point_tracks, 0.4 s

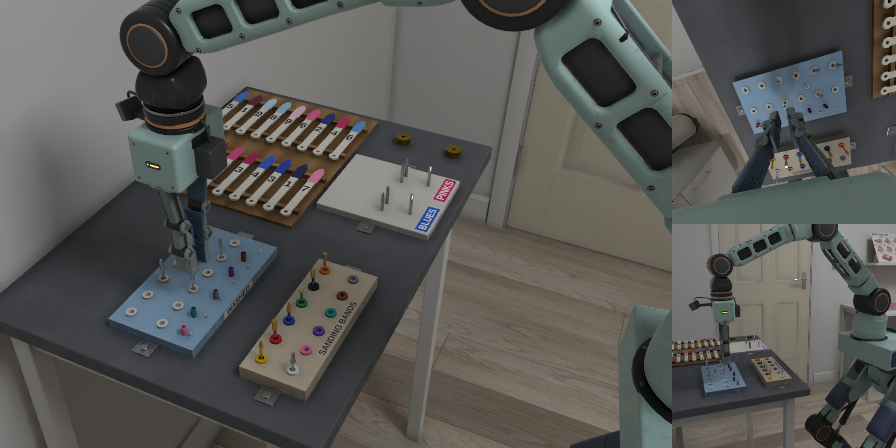R -173 33 931, -2 79 61, 42 -55 72, 14. Base. Camera 686, 2 -79 -61
0: (181.0, 167.6, 0.857)
1: (183.5, 259.0, 0.918)
2: (199.1, 242.8, 0.943)
base: (0.000, 0.000, 0.000)

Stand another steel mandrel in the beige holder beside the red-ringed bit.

0: (174.9, 167.3, 0.866)
1: (177.1, 257.5, 0.928)
2: (192.7, 241.5, 0.952)
